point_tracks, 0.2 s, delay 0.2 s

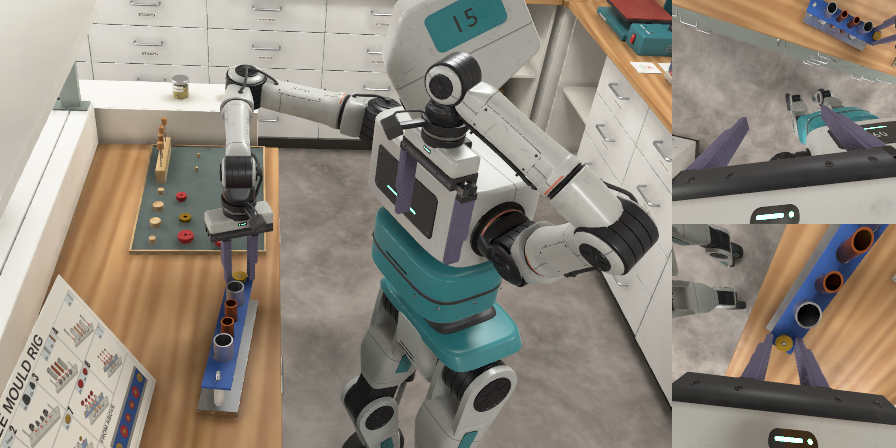R -203 107 1617, -7 80 60, -92 18 -34, 38. L 141 9 1201, -7 80 60, -47 -56 69, 128. Base. Camera 1169, 7 -80 -60
0: (238.2, 228.6, 1.545)
1: (251.8, 271.1, 1.627)
2: (225.1, 276.6, 1.607)
10: (436.9, 163.7, 1.129)
11: (400.4, 203.0, 1.252)
12: (452.5, 256.3, 1.150)
base: (0.000, 0.000, 0.000)

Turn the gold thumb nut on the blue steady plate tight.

0: (238.0, 228.1, 1.544)
1: (246.6, 266.1, 1.636)
2: (229.8, 280.9, 1.595)
10: (437.0, 163.8, 1.129)
11: (400.5, 203.2, 1.252)
12: (452.7, 256.5, 1.150)
